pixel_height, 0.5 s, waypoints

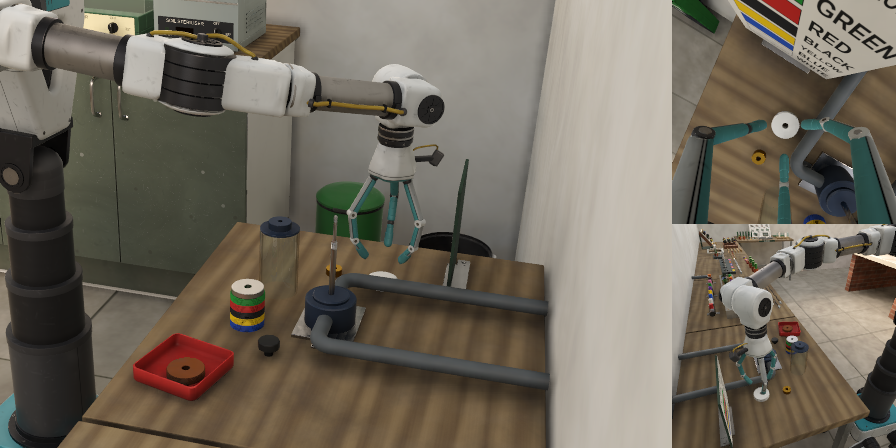R 123 671 1370, 0 100 1, -20 1 -98, 60, tips 0 -36 199, 32 18 199, -32 19 200. Base. Camera 739, 2 41 91, 100 -5 0

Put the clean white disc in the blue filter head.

R384254058500500499500t500498500i501501500m498501500 B500500500
